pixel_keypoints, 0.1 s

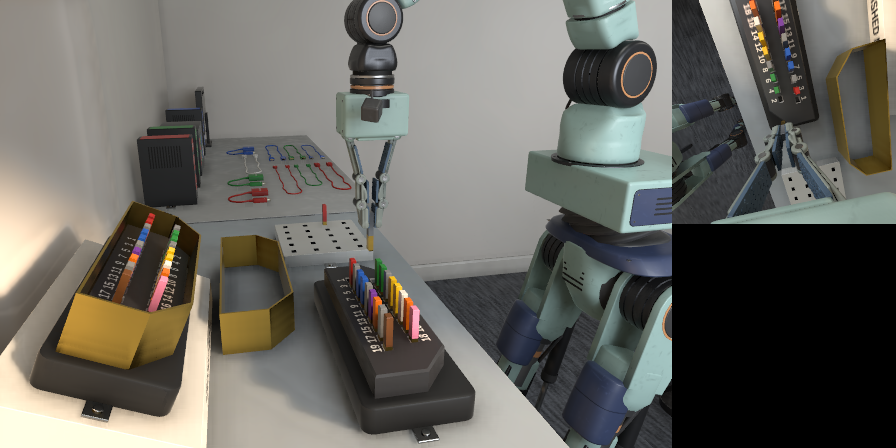R 53 -16 816, 1 95 31, -98 7 -19, 7. Base. Camera 394, -1 -95 -31

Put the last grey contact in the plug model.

R538382461543502461530503463 B500500500
